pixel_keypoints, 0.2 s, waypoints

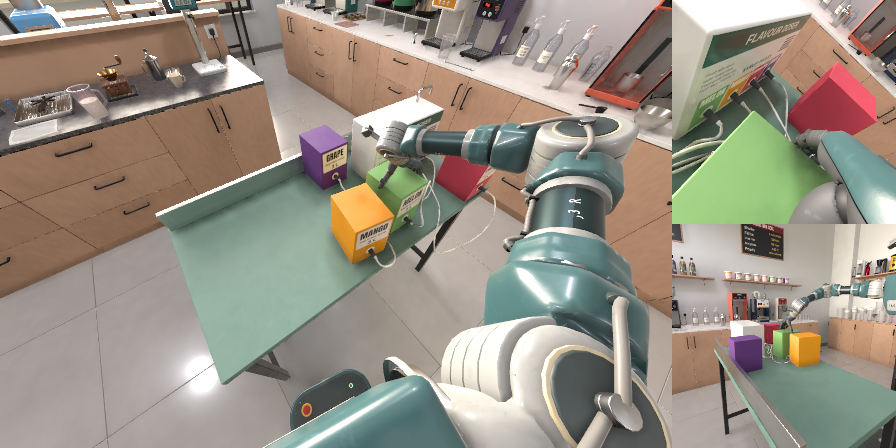R 207 -151 754, -1 60 80, 74 -53 41, 96, tips 28 -24 117, 21 117 118, 5 115 120, -12 114 117, -28 107 100. Base. Camera 691, 0 -60 -80

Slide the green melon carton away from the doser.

R572385497551444498573420498t493550508i499469508m501484502r500496501l500500500 B500500501
